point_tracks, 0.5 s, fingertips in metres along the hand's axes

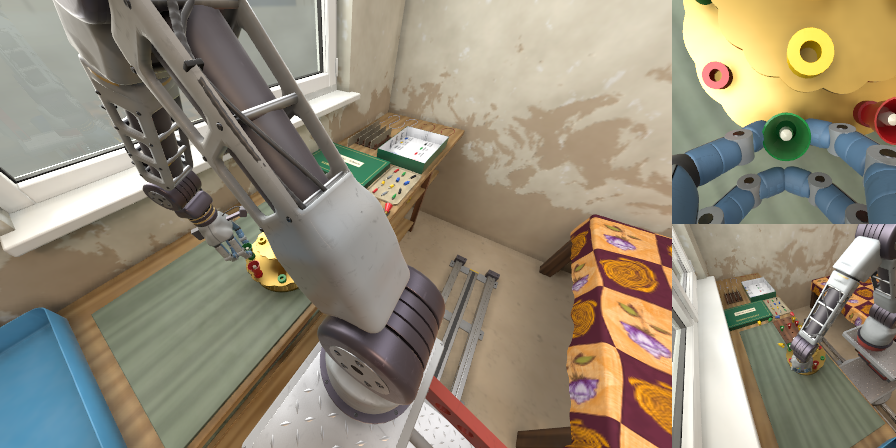R -275 78 651, 24 62 75, 40 64 -66, 18, tips 18 -15 145, 18 19 145, -18 5 141, -18 -4 141. Base. Head -53 45. Camera 623, 0 -71 -71
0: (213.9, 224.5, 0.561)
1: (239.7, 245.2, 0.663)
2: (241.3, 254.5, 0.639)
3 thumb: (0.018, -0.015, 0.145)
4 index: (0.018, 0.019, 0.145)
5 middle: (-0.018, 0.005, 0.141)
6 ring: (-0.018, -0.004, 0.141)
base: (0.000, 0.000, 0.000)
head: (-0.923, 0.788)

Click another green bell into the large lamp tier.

0: (216.7, 226.8, 0.569)
1: (241.6, 249.0, 0.666)
2: (242.6, 254.7, 0.651)
3 thumb: (0.018, 0.020, 0.123)
4 index: (0.018, -0.030, 0.112)
5 middle: (-0.018, -0.030, 0.114)
6 ring: (-0.018, 0.030, 0.114)
